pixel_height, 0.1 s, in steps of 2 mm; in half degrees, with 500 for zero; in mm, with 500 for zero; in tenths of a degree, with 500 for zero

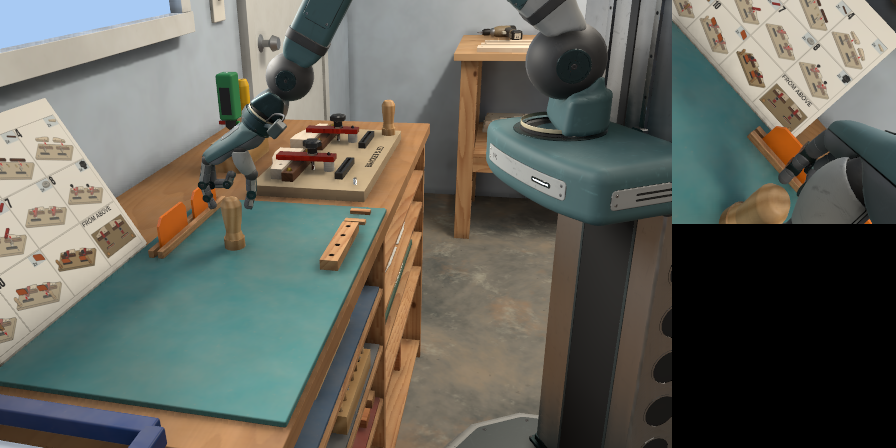R -193 391 1033, 0 100 0, -99 0 11, 30, tips 15 16 124, 15 78 126, 6 44 74. Base. Camera 1284, -1 39 92, 100 3 0

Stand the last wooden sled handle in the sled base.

R229204443500500500501t500500500i500500500m500500499 B500500500
